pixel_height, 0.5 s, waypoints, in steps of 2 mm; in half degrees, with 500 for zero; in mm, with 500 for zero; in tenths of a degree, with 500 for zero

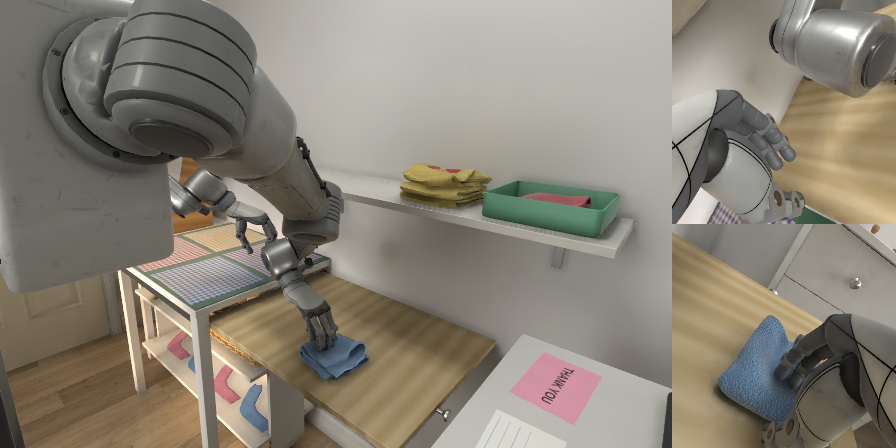R -24 544 828, 17 98 -10, 62 -19 -76, 45, tips 14 21 135, 25 81 136, 7 81 135, -11 82 132. L -213 388 1034, 12 98 13, -99 13 -10, 31, tips 15 -27 135, 25 -74 135, 7 -74 135, -11 -75 132. Base. Camera 1299, 1 29 96, 100 -2 0

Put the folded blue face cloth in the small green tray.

R321341373499500499494t501504500i500497500m500497500r500497500 L257247456500500500501t500500500i500500500m500500500 B500500500
